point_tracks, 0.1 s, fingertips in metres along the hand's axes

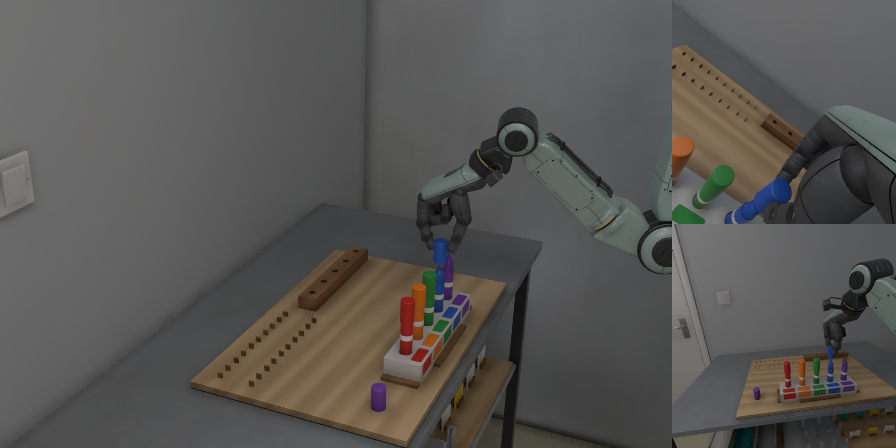R 200 34 1706, 0 92 39, -91 -17 38, 10, tips 19 35 149, 21 74 150, 8 54 76, -14 51 68. Base. Camera 899, 0 -92 -39
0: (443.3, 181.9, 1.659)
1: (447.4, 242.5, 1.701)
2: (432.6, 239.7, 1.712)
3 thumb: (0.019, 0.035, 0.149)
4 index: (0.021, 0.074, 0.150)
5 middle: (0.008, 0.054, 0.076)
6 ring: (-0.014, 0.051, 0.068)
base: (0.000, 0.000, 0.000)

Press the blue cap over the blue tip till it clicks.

0: (442.5, 189.2, 1.666)
1: (444.3, 248.8, 1.709)
2: (434.3, 247.0, 1.717)
3 thumb: (0.023, 0.058, 0.142)
4 index: (0.025, 0.052, 0.142)
6 ring: (-0.014, 0.052, 0.068)
